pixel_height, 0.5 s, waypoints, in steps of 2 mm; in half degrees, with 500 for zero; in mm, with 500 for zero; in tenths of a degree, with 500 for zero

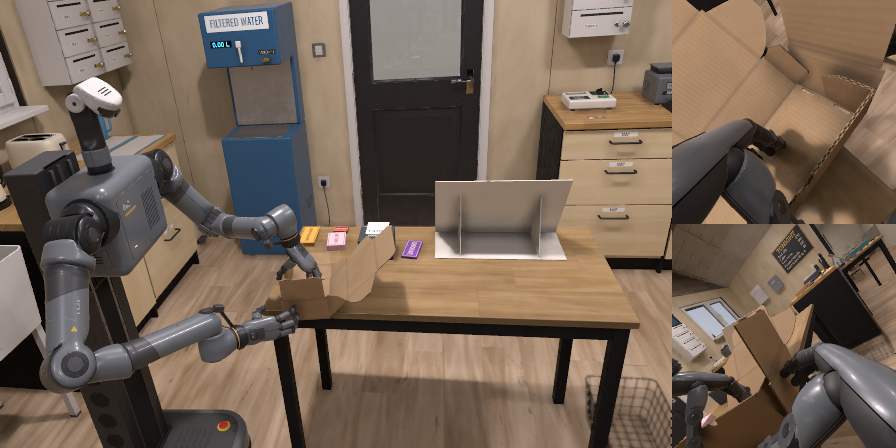R -239 870 1233, 24 19 95, 97 -2 -24, 80, tips 17 -1 123, 28 95 125, 6 95 125, -17 95 121. L -200 884 1387, -36 93 12, -89 -38 26, 96, tips 18 9 122, 29 -104 124, 6 -108 125, -18 -107 121. Base. Camera 1725, -4 44 90, 100 8 0

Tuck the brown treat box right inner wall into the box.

R311312424487462503501t500500500i500500500m500500500r500500500 L294288411501500509500t500499500i500498499m500491499r500499500 B500500500
